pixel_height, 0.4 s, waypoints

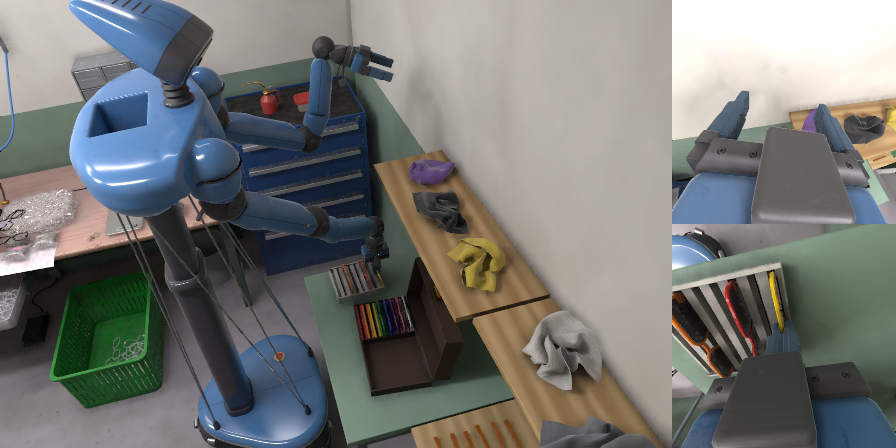R 21 1417 1340, 0 100 0, 97 0 24, 4. L 106 720 1572, 92 37 -9, -9 0 -100, 94. Base. Camera 1463, -6 66 75, 100 9 0

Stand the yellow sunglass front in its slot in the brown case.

R375266058500500500501 L388069743 B500500500
